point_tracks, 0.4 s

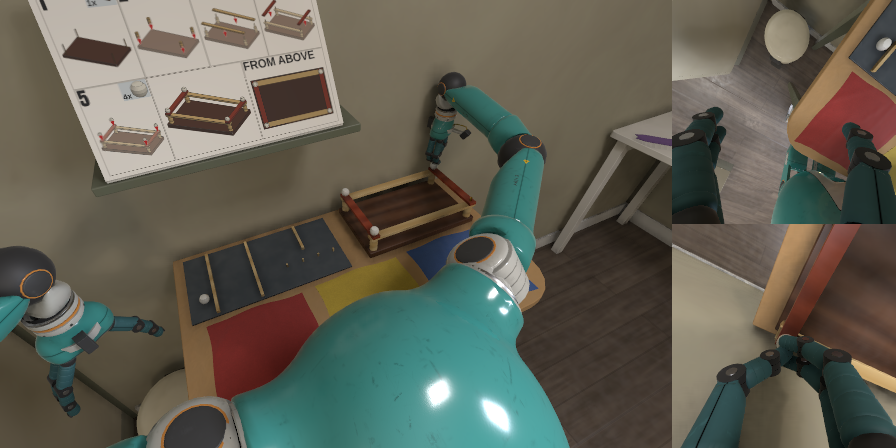R 317 -207 1075, 3 69 72, -61 58 -53, 0, tips 0 1 141, 12 3 144, -12 2 145. L -360 229 550, 3 71 70, 60 -57 56, 126, tips 0 75 145, 12 -74 147, -12 -74 147. Base. Camera 719, -3 -72 -69
0: (442.3, 124.0, 0.988)
1: (436.0, 156.4, 1.080)
2: (433.2, 159.4, 1.069)
3: (0.000, 0.001, 0.141)
4: (0.012, 0.003, 0.144)
5: (-0.012, 0.002, 0.145)
10: (71.7, 326.5, 0.466)
11: (154.5, 329.7, 0.591)
12: (67.5, 402.3, 0.509)
13: (0.000, 0.075, 0.145)
14: (0.012, -0.074, 0.147)
15: (-0.012, -0.074, 0.147)
base: (0.000, 0.000, 0.000)

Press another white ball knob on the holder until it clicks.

0: (441.1, 128.2, 0.997)
1: (435.2, 160.2, 1.089)
2: (432.3, 163.2, 1.078)
3: (0.000, 0.024, 0.125)
4: (0.012, -0.017, 0.133)
5: (-0.012, -0.018, 0.133)
10: (72.2, 325.7, 0.467)
11: (154.7, 329.2, 0.591)
12: (67.8, 401.6, 0.510)
